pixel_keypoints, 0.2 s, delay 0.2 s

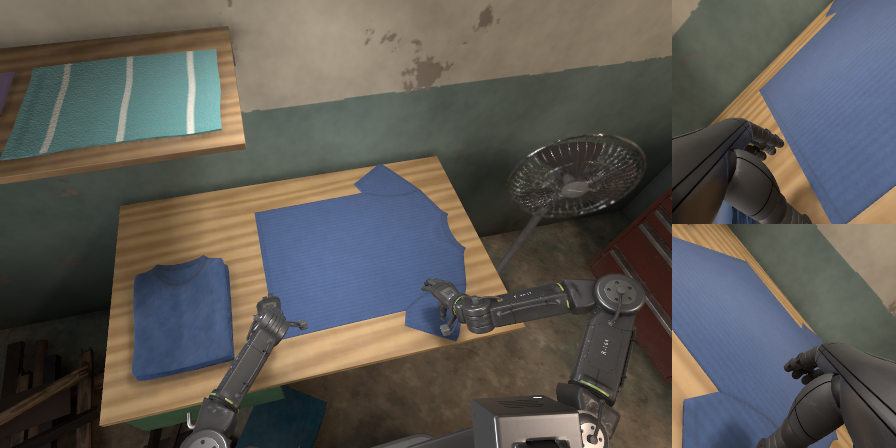R 282 225 1160, -4 45 89, -45 -81 39, 81, tips 13 -10 103, 18 89 104, 3 90 105, -11 90 102, -24 88 86. L -167 264 1143, -2 57 82, 22 80 -56, 81, tips 13 10 103, 18 -89 104, 3 -90 105, -11 -90 102, -24 -88 86. Base. Camera 1202, 2 -58 -82

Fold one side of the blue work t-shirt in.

R615602512610653495598605510t500500500i500500500m500500500r500500500l500500500 L436610500 B500500500
